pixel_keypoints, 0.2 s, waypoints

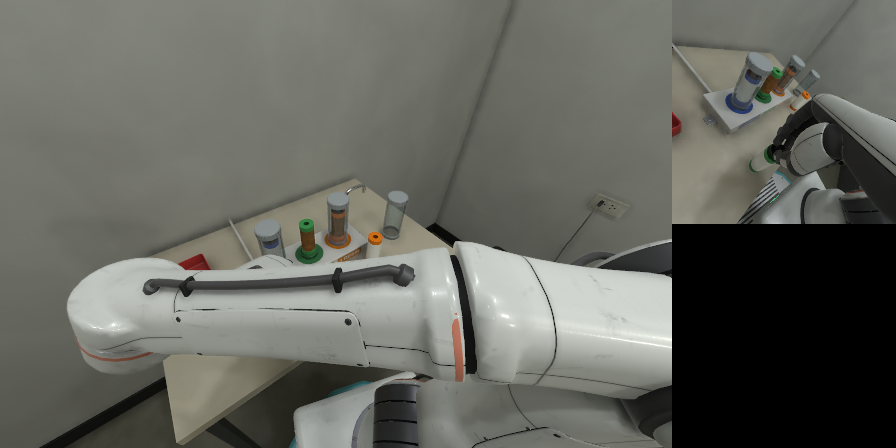R -121 174 508, 4 70 71, 56 -61 57, 5, tips 21 54 176, 34 80 178, 9 80 178, -14 61 79, -31 60 72. Camera 609, 0 -75 -67

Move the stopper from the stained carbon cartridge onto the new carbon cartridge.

R425582509437636511444624504t502522492i497488496m499489495r500500500l501500500
